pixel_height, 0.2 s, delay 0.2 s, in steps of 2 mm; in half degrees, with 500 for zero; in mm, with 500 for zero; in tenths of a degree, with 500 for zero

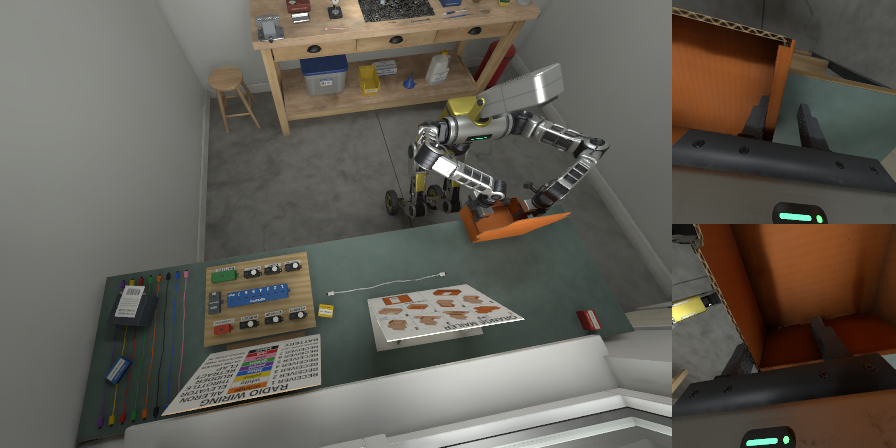R 597 1041 499, -3 100 0, 18 1 -98, 69. L 831 1044 494, 3 100 0, 99 -3 14, 37. Base. Camera 1941, 0 92 40, 100 0 0

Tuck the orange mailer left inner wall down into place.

R464214447500503503499 L522215446501499498496 B500500500
